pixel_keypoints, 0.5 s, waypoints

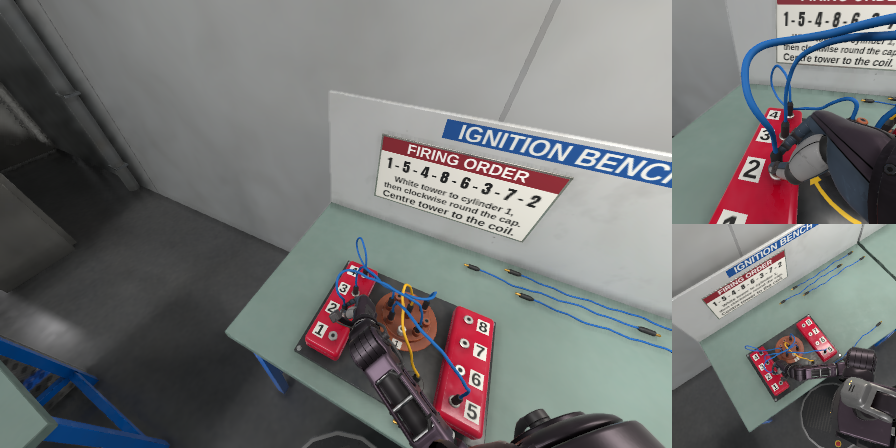R 29 222 687, -49 28 82, 61 -57 56, 4, tips 13 26 105, 14 49 105, 6 37 53, -8 36 47, -19 35 42. Base. Camera 1569, 0 -70 -71

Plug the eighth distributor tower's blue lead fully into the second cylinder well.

R536625513508630515511623508t504534482i507469482m500500500r500499501l500500501
